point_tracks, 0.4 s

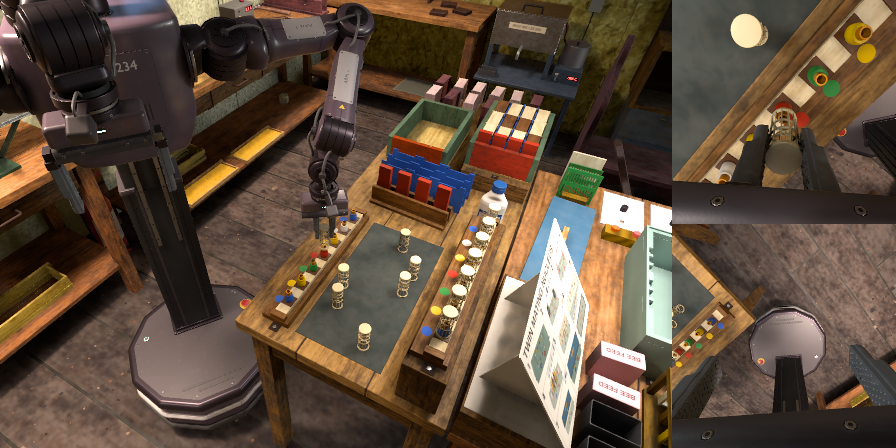R -292 -45 589, -2 74 68, -90 28 -33, 110. L -30 23 1083, -2 74 67, -99 7 -11, 26. Base. Camera 864, 2 -74 -68
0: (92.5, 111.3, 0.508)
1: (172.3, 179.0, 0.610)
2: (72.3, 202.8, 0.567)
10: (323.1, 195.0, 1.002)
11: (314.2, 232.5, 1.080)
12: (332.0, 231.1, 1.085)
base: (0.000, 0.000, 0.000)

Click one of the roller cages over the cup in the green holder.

0: (92.7, 111.6, 0.507)
1: (172.5, 179.3, 0.610)
2: (72.4, 203.1, 0.567)
10: (314.4, 203.4, 0.971)
11: (307.7, 241.1, 1.050)
12: (322.4, 240.0, 1.055)
